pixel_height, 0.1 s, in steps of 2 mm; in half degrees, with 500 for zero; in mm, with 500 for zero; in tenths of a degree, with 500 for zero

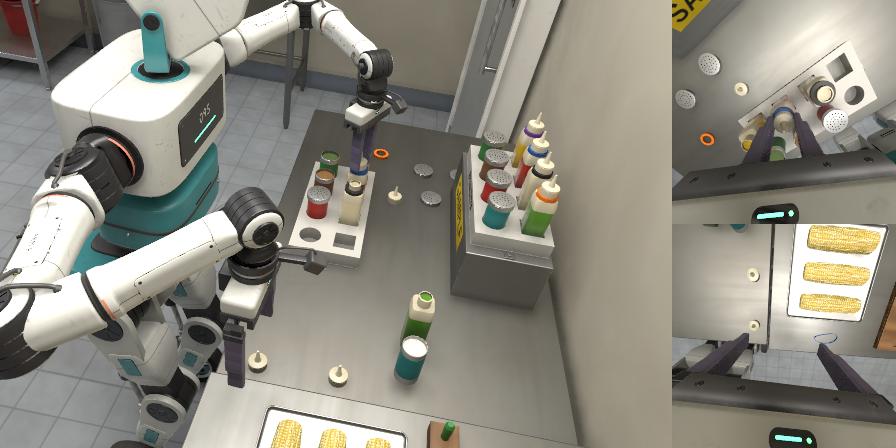R -53 723 529, 0 100 0, -22 0 -98, 128. L 146 784 1133, 0 100 0, -59 1 -81, 36. Base. Camera 1780, 7 66 75, 99 -11 0

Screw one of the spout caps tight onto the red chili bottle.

R251341529 L359161498499500500511
